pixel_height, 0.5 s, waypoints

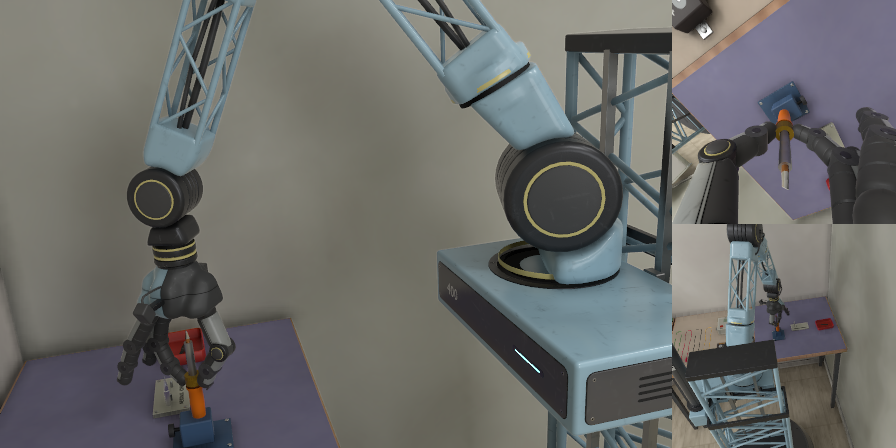R -249 470 855, 0 100 -1, -93 0 36, 17, tips 0 -21 175, 30 102 174, 0 20 177, -30 101 173. Camera 591, -2 29 96, 100 7 0

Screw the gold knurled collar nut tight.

R192371121500618499485t500527486i500495502m500457475r500494503
